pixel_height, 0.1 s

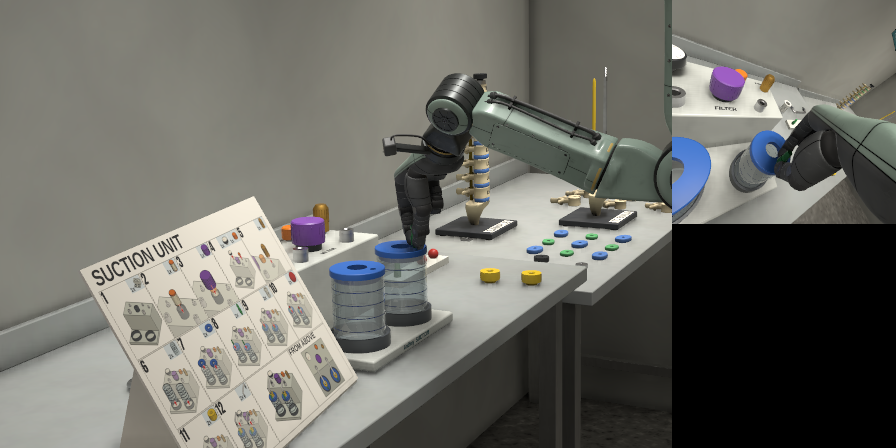R 109 410 1731, -3 100 5, -25 -5 97, 0, tips 18 46 147, 21 72 150, 8 54 76, -13 52 67. Base. Camera 568, -1 22 98, 100 4 0

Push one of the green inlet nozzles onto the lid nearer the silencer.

R415241150499500498501t503512496i502485494m500499501r500499501 B500500500
